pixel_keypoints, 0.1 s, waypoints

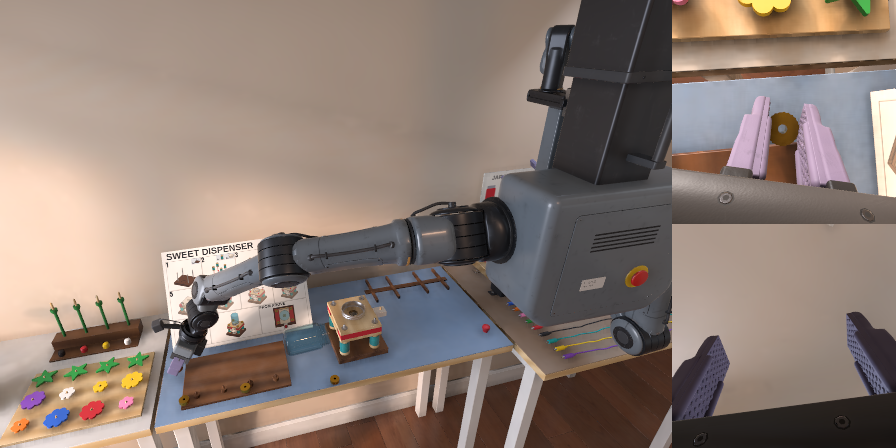R 609 -172 1287, -28 -67 69, -86 50 14, 94. L -439 389 1062, -48 79 38, -1 -44 90, 24. Base. Camera 845, -2 -90 -44

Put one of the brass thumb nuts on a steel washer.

R704454499696408500665435500 L357650488344687485339702493 B500500500
